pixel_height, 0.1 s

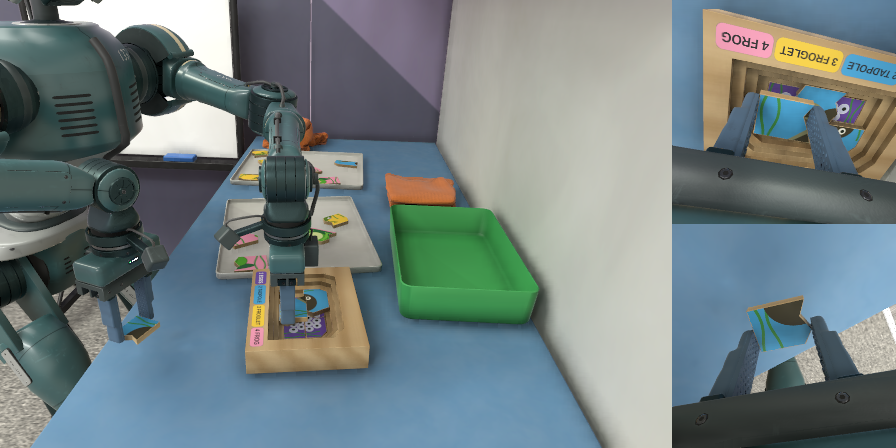R -283 431 585, 0 100 0, -38 0 -93, 48. L -62 428 635, -1 100 6, -10 -6 99, 45. Base. Camera 498, 1 42 91, 100 -3 0

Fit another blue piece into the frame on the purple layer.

R130321068500500500491 L286313054500500500491 B500500500
